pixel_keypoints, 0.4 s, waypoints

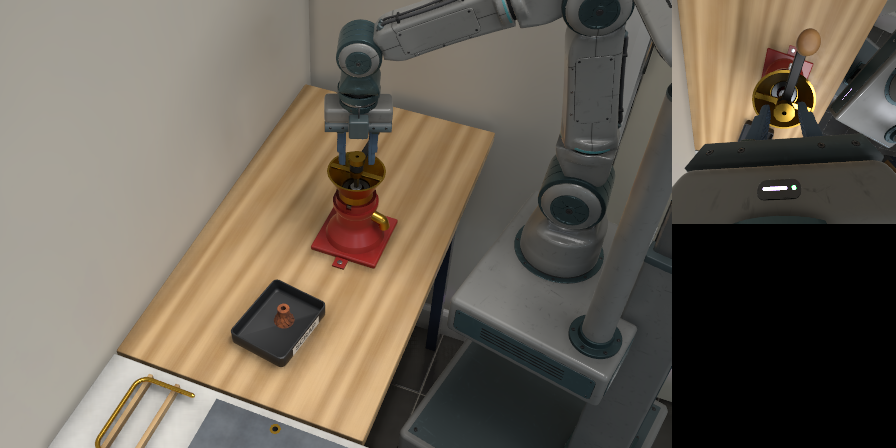R 36 -118 1468, 0 68 73, 100 1 0, 39. Camera 1194, 0 -69 -73

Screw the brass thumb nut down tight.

R521316500509410489531385511
